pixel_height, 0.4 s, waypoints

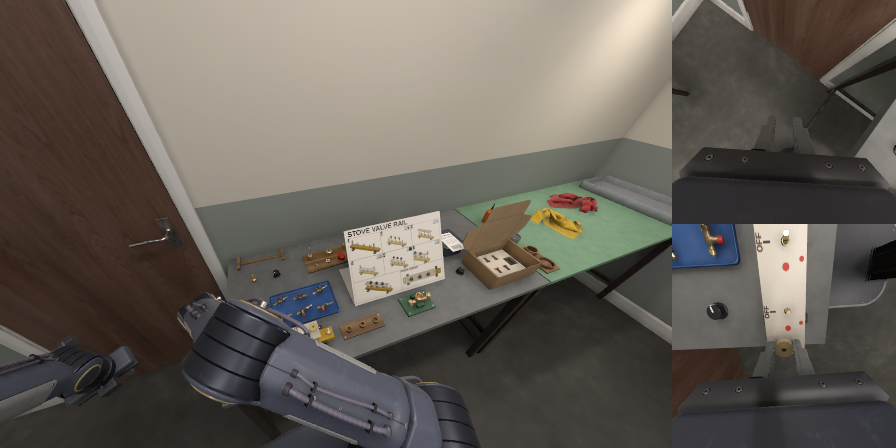R -308 700 274, 0 100 0, 36 0 -93, 24. L -552 668 206, -30 92 24, 64 0 77, 24. Base. Head -20 39. Camera 799, 0 62 78, 100 0 0

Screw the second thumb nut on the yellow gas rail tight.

R229352099500500500515 L120375131 B500500500 E500500
